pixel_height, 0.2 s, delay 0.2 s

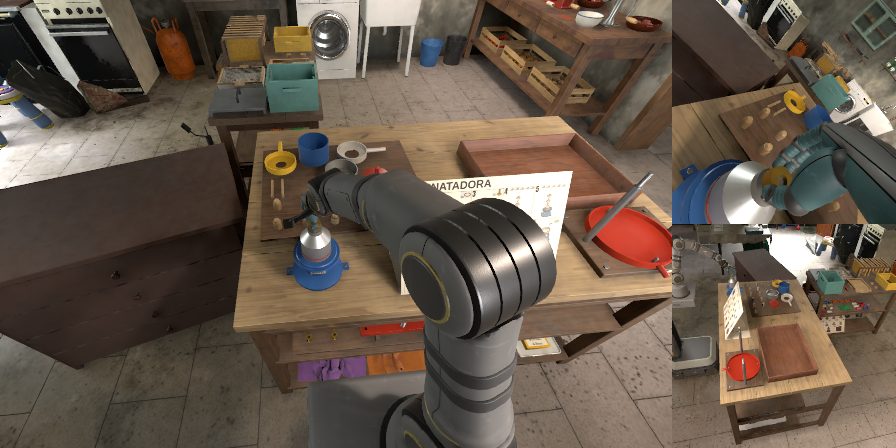R -56 540 477, 0 100 -1, -32 0 95, 19, tips 13 24 104, 18 54 105, 4 58 105. Base. Head -6 49. Camera 741, 0 75 66, 100 0 0

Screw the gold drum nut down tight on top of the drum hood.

R312221200500595499485t501519494i499492498m500490496 B500500500
